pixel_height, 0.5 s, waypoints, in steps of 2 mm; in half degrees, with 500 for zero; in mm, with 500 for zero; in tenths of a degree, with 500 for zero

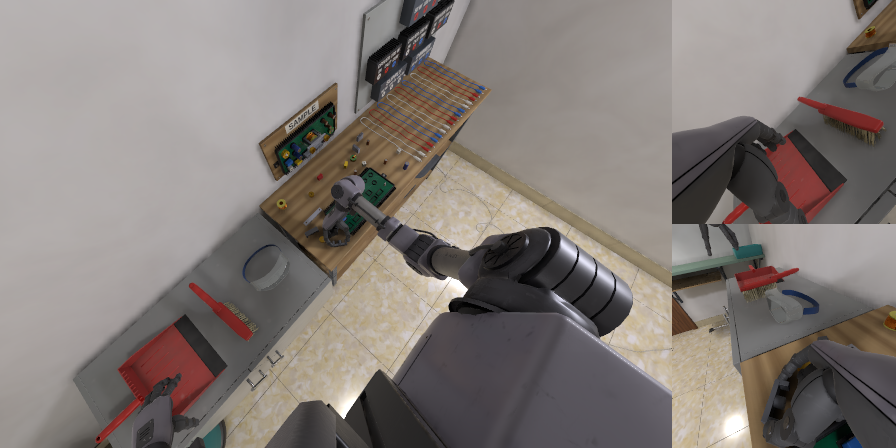R 10 828 252, 29 77 -57, -96 24 -17, 32, tips 15 13 124, 23 76 125, 5 44 69, -11 40 61, -27 37 56. L -385 691 -213, -9 100 -1, 63 4 -78, 96, tips 15 12 123, 26 -105 124, 5 -106 125, -16 -106 122, -40 -102 103. Base. Camera 1666, 0 93 36, 100 0 0

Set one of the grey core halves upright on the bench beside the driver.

R338238425535483513479t501517498i499483497m500500495r500500497l500501497
